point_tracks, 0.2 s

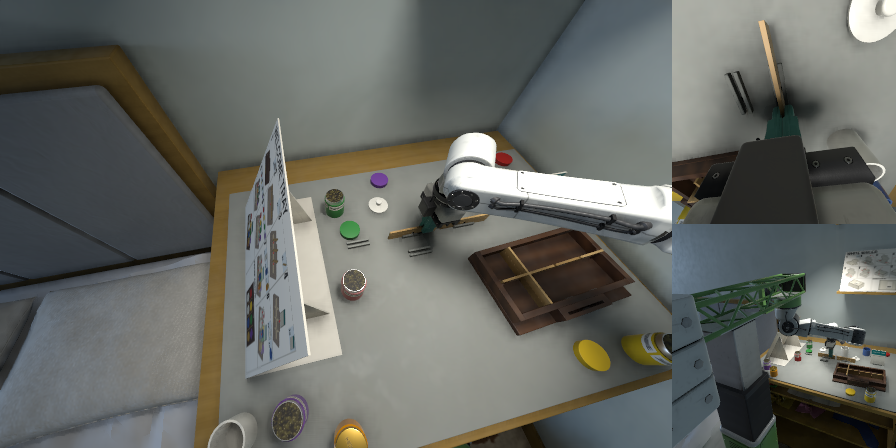R 240 6 590, 0 54 84, -21 -82 52, 4. Base. Head -12 58. Camera 540, 0 -53 -85
0: (444.9, 196.4, 0.489)
1: (427.9, 229.2, 0.584)
2: (424.0, 221.6, 0.597)
base: (0.000, 0.000, 0.000)
head: (-0.208, 1.012)

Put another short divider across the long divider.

0: (448.1, 192.0, 0.476)
1: (429.8, 225.5, 0.572)
2: (426.5, 219.1, 0.583)
